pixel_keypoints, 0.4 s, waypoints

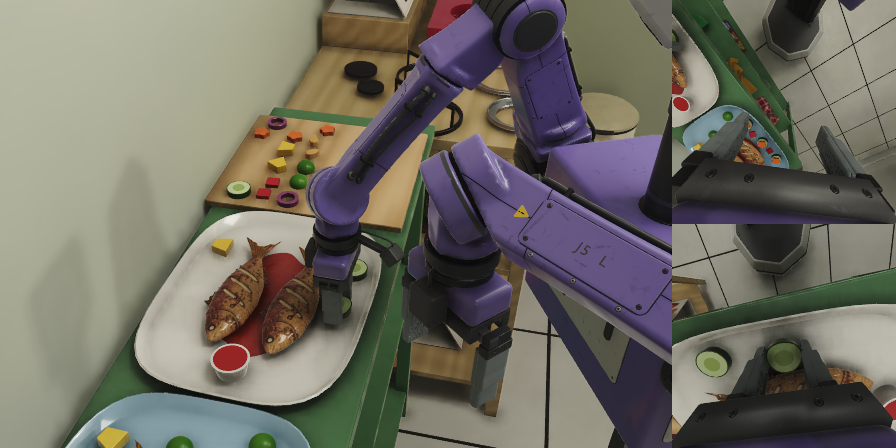R 3 125 1183, 1 79 61, -27 59 -76, 45. L 114 136 774, 0 80 60, 56 50 -66, 94. Base. Camera 844, 0 -79 -61

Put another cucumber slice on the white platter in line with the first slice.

R500535505506605503495644506 L622564500 B500500500
